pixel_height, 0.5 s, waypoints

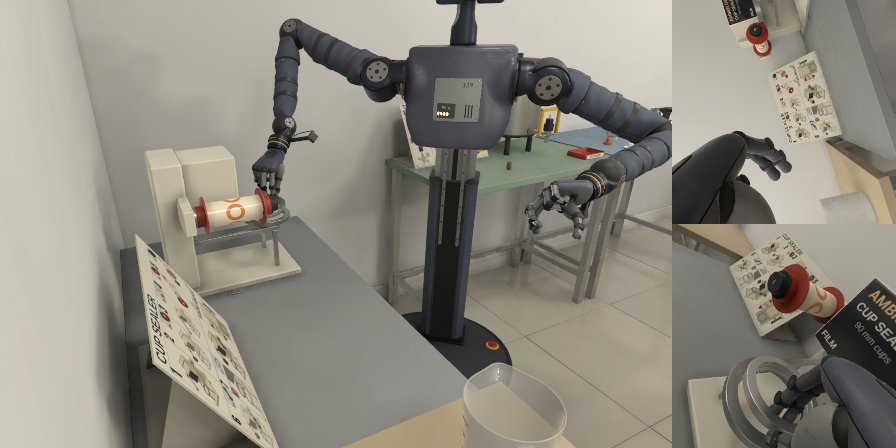R -193 447 1239, -5 98 -17, -34 -17 -93, 9, tips 16 34 124, 24 57 126, 5 58 125, -10 43 56, -22 42 51. L 439 388 840, -31 35 -88, 95 12 -29, 58, tips 15 -10 124, 24 -83 125, 7 -83 125, -10 -40 66, -21 -39 59. Base. Camera 634, -1 40 92, 100 2 0

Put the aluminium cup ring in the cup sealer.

R271198180500500500491t503520493i498489496m500489494r500500500l501499501 L556229246500500500501t500500500i500500500m500500500r500500500l499500500 B500500500
